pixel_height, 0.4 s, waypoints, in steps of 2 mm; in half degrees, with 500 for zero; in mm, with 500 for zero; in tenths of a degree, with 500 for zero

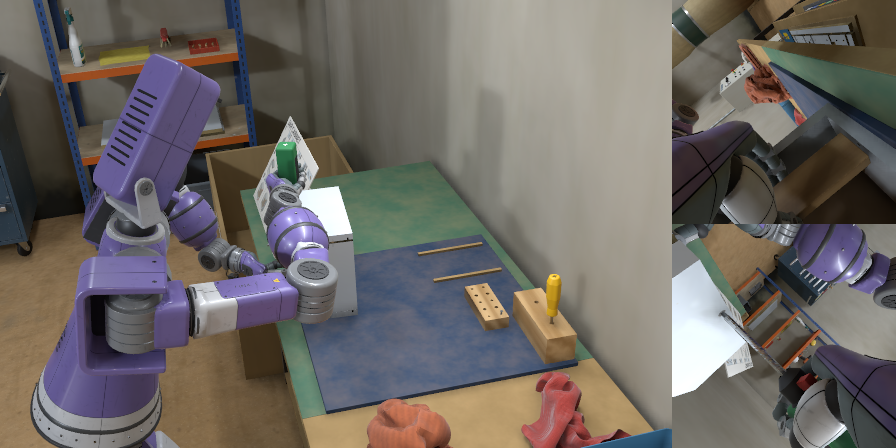R -130 792 1653, 58 -6 81, -79 19 58, 0, tips 12 46 119, 21 50 120, 2 50 123, -12 51 120. L -164 1036 1617, 98 -1 20, -20 -8 98, 33, tips 13 -20 125, 19 -68 125, 3 -68 124, -14 -66 121. Base. Camera 1999, -3 49 87, 100 6 0

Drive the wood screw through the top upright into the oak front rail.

R302178599502502500500t511535477i499489494m502489495r500497499 L296270480500499501485t506448475i501533486m501511497r501505499
